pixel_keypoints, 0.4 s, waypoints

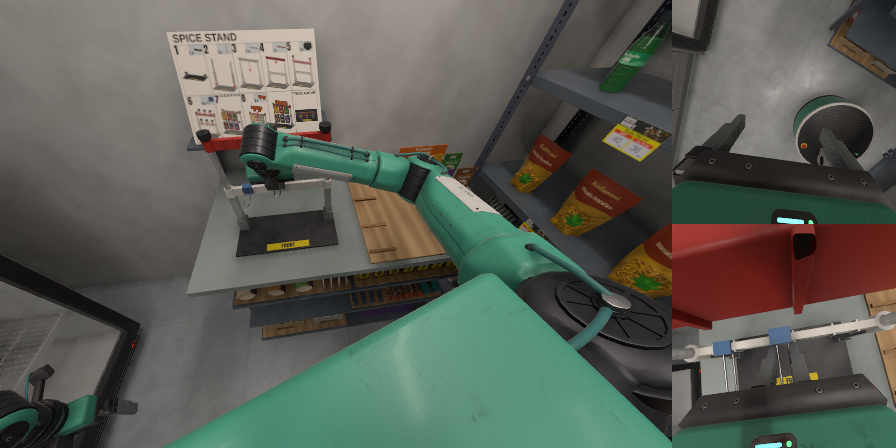R -173 -115 664, -8 20 98, 99 -11 10, 19. L -521 441 495, 0 66 75, 90 -32 29, 110. Base. Head -26 49. Camera 1487, 0 -66 -75

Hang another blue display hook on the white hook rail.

R433420514439446513446445511 L213797500299772500229822500 B499500500 E501500
